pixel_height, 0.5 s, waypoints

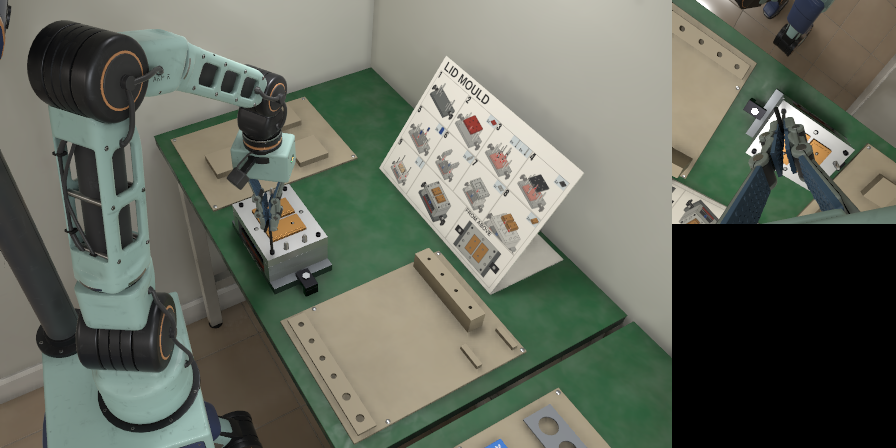R -111 884 836, 0 100 -1, -98 0 18, 4. Base. Camera 1059, 1 73 68, 100 -1 0

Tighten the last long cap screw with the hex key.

R269219173499633500496 B500500500
